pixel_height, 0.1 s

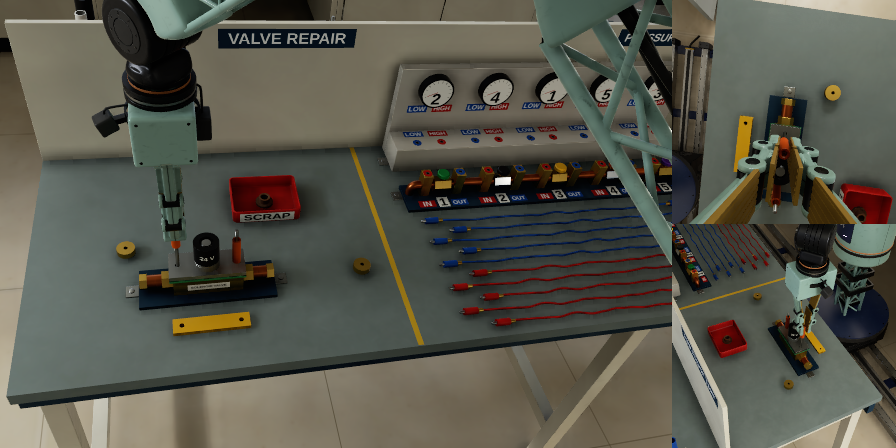R -165 716 677, 1 100 0, -21 0 98, 13. Camera 876, 8 71 70, 99 -12 0

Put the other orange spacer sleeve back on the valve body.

R174237126500500501487
